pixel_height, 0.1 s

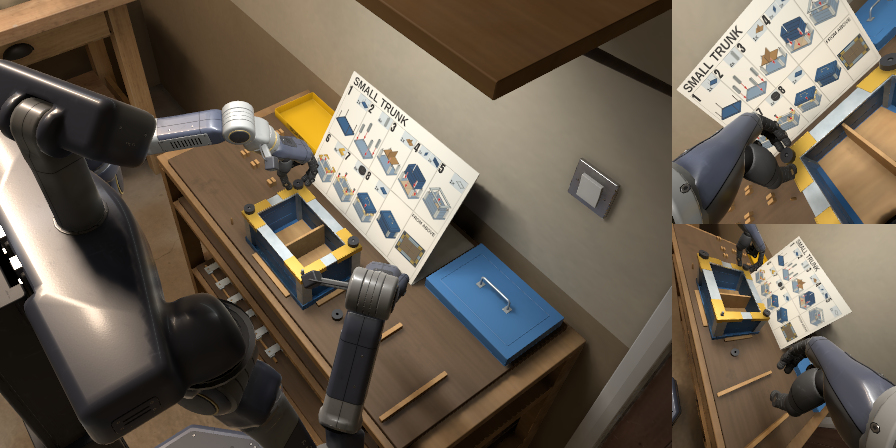R 65 1004 665, 0 100 0, 25 0 97, 34, tips 15 22 124, 23 71 126, 7 72 125, -10 40 66, -21 39 59. L -89 1083 1055, 0 100 0, -90 0 -44, 26, tips 15 -27 125, 23 -69 125, 6 -68 125, -10 -40 66, -22 -39 60. Base. Camera 1222, 0 76 65, 100 0 0

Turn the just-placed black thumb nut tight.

R372305218500500500501t500500501r500500499l499500499 L296181139500500500492t500495500i500504500m500505500r500500500l501500500 B500500500
